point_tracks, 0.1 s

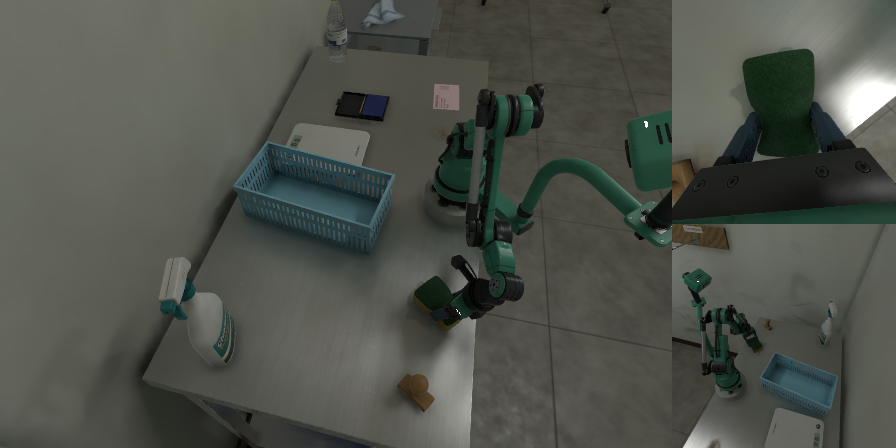R 217 162 793, -28 35 89, 76 -49 43, 50. Camera 763, -5 -60 -80
0: (482.6, 293.3, 0.686)
1: (433.7, 315.7, 0.778)
2: (456.5, 295.2, 0.809)

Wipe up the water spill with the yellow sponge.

0: (468.6, 307.0, 0.674)
1: (420.8, 328.2, 0.765)
2: (444.0, 307.4, 0.795)
